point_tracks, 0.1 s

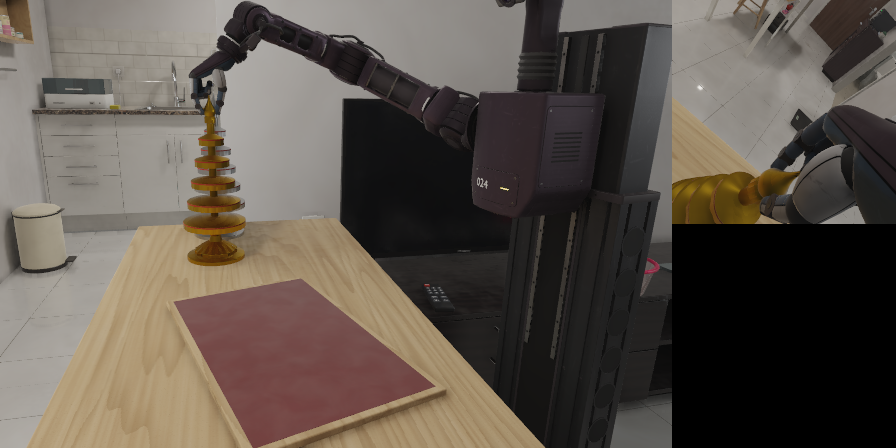R -262 -235 1012, -2 96 27, -96 6 -26, 10, tips 10 22 105, 16 52 105, 6 38 59, -8 35 53, -18 34 48. Base. Camera 372, 2 -96 -27
0: (203.8, 45.9, 0.980)
1: (214.7, 108.1, 1.016)
2: (199.3, 108.1, 1.008)
3: (0.010, 0.022, 0.105)
4: (0.016, 0.052, 0.105)
5: (0.006, 0.038, 0.059)
6: (-0.008, 0.035, 0.053)
7: (-0.018, 0.034, 0.048)
base: (0.000, 0.000, 0.000)

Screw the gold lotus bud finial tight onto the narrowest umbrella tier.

0: (203.8, 46.0, 0.979)
1: (212.2, 108.2, 1.014)
2: (202.1, 108.2, 1.009)
3: (0.018, 0.042, 0.098)
4: (0.016, 0.033, 0.098)
5: (0.006, 0.038, 0.058)
6: (-0.008, 0.035, 0.052)
